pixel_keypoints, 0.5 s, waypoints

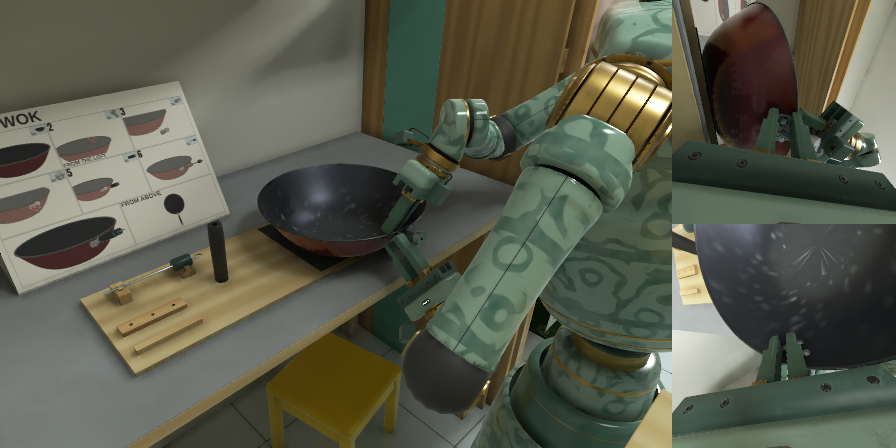R 96 5 870, -52 79 32, 51 -1 86, 9. L 105 36 859, -55 -80 25, 47 -54 -70, 17. Base. Camera 537, 1 -87 -50

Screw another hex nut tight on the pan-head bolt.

R594417500552503503556503498 L602617504561527501558534506 B500500500
